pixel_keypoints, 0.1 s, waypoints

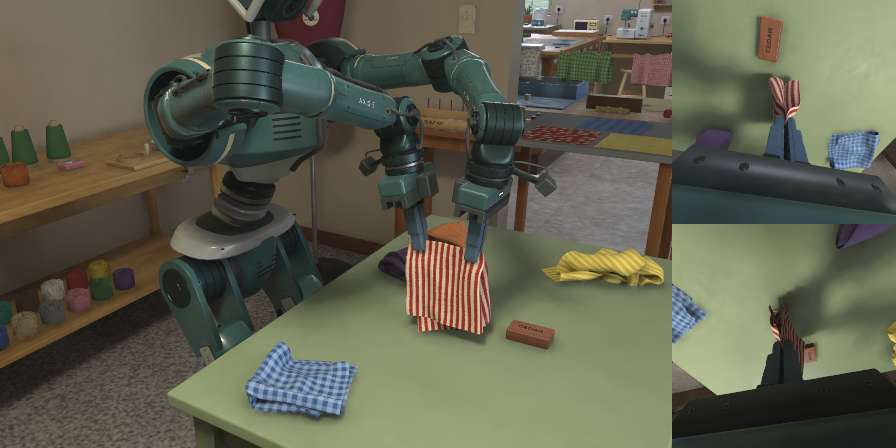R 139 29 1067, 23 95 23, 55 -32 77, 3. L 217 45 1019, -8 91 41, -55 30 -78, 4. Base. Camera 1362, -2 -94 -35

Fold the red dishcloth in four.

R568414498579523496587514499 L649429497634538500638532496 B500499500
